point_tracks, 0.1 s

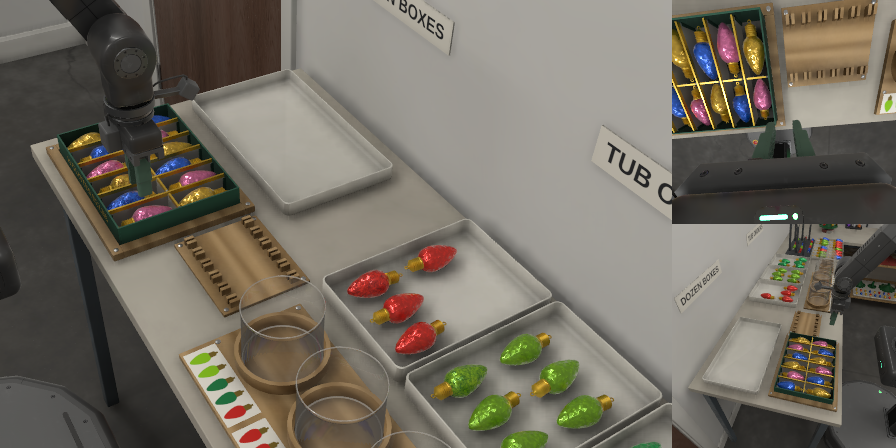R -295 -64 1305, -4 75 66, 52 58 -62, 24. Base. Camera 1722, 4 -75 -66
0: (130.4, 114.4, 1.226)
1: (133.7, 172.7, 1.319)
2: (144.9, 188.8, 1.291)
base: (0.000, 0.000, 0.000)

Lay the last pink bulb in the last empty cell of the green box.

0: (150.8, 114.4, 1.192)
1: (148.5, 168.9, 1.295)
2: (168.9, 197.2, 1.247)
